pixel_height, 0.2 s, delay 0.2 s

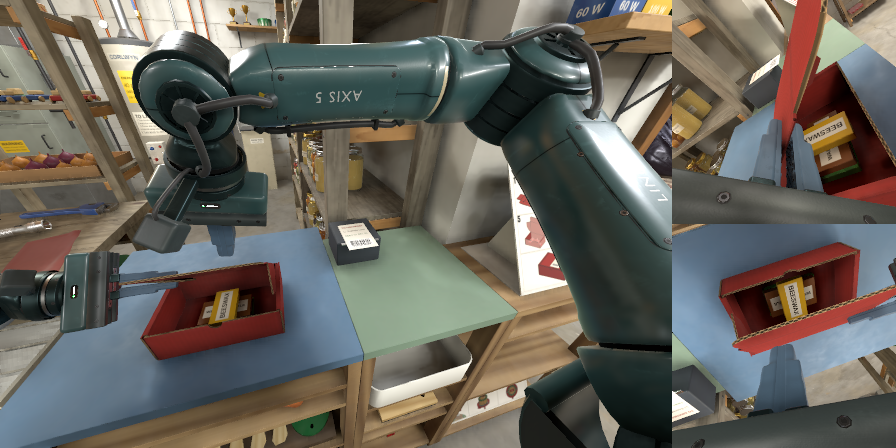R -158 193 261, -24 93 29, -96 -17 -23, 0. L -290 284 285, 89 20 41, 12 77 -63, 7. Base. Camera 406, 0 51 86, 100 0 0

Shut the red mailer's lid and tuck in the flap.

R165262203504500483501 L168279121500500500495 B500500500
